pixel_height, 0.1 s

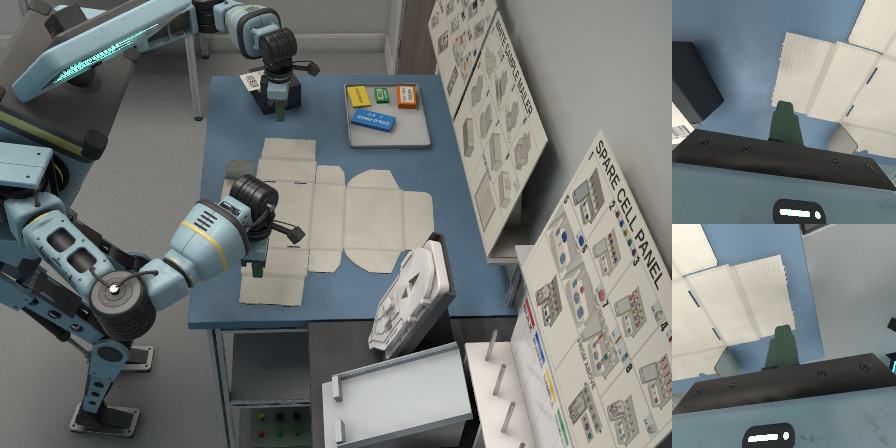R -123 1228 1059, 0 100 -1, -4 -1 -100, 0. L -102 1226 1572, 1 100 1, -4 1 -100, 0. Base. Camera 1318, 2 72 70, 100 -3 0

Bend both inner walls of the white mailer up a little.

R263284081499500499501 L287111083500500500500 B500500500
